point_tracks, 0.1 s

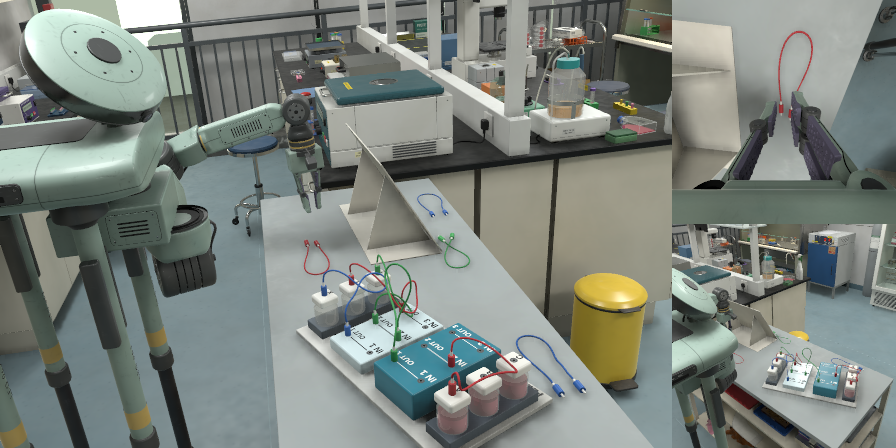R -62 -55 1600, 14 92 38, -95 23 -21, 18. Base. Camera 750, -8 -91 -41
0: (303.6, 157.4, 1.554)
1: (318.1, 200.1, 1.604)
2: (303.9, 203.4, 1.596)
base: (0.000, 0.000, 0.000)

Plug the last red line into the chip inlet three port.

0: (308.0, 173.5, 1.605)
1: (320.1, 214.6, 1.657)
2: (306.2, 217.2, 1.649)
